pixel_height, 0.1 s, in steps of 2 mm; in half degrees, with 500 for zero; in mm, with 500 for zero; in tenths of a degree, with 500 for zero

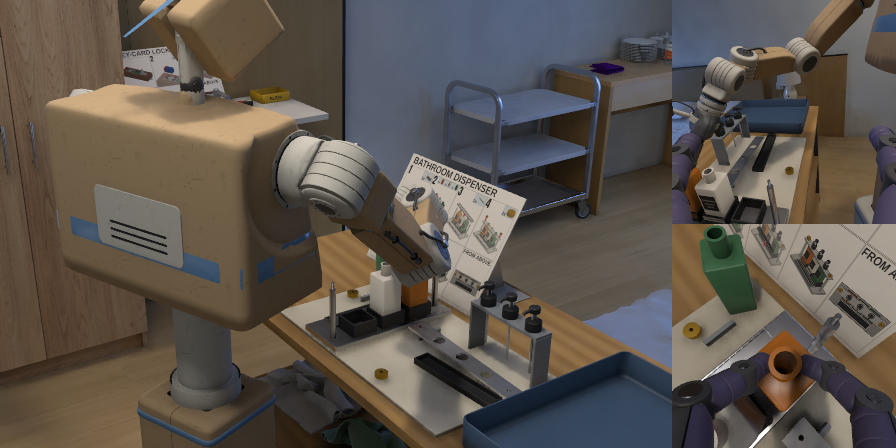R 171 801 1788, 14 78 61, 98 -1 -21, 17, tips 0 -17 146, 0 17 146. L -150 624 1740, 73 7 -68, -69 7 -72, 126, tips 0 75 146, 0 -74 147. Base. Camera 1784, 0 37 93, 100 0 0

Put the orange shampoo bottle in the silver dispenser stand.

R412258490500500500485t500518492i500474488 L264189580500500500500
